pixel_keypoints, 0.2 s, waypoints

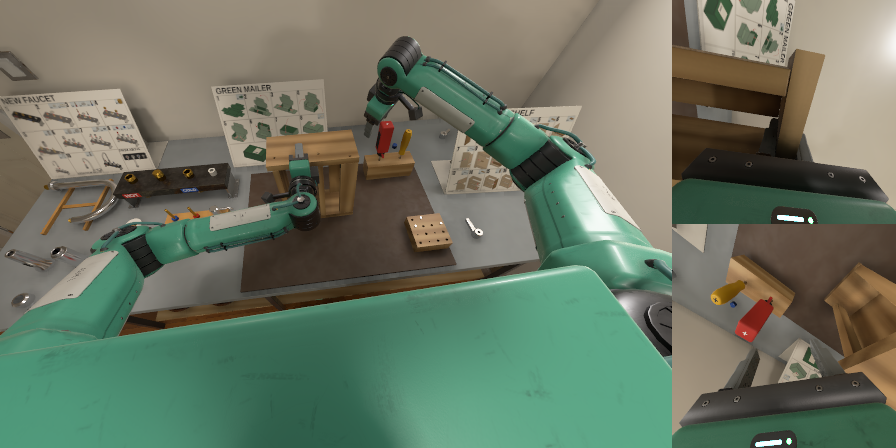R 122 -305 680, -6 17 98, -62 77 -17, 75. L -102 -203 630, -14 -84 52, 0 -52 -85, 18. Base. Head -9 58. Camera 707, 0 -52 -85

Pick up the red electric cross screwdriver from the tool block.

R556314524556340518532362526 L465439500463386511464395487 B500500500
